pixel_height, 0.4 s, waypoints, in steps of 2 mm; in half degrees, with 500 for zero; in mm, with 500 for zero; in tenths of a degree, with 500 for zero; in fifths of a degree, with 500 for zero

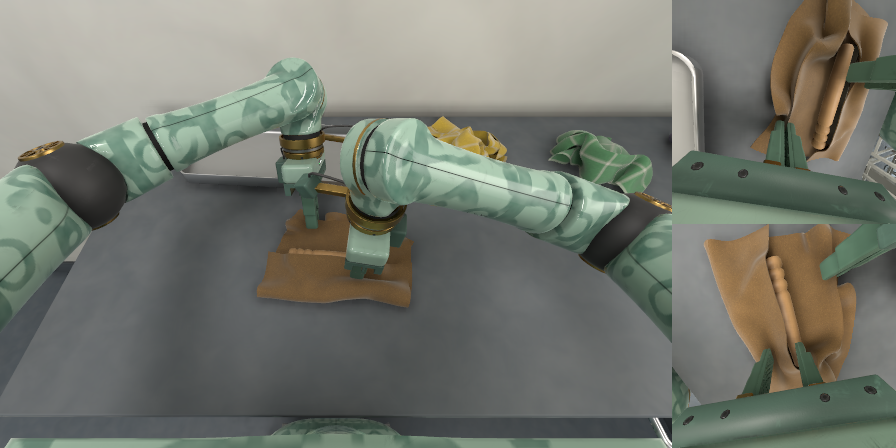R 35 413 222, -7 100 2, 14 -1 99, 32. L -42 439 316, 7 91 -41, -12 -40 -91, 2. Base. Head 0 55. Camera 1317, 0 82 57, 100 0 0

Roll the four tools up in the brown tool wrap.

R358259451 L311220438500500500501 B500500500
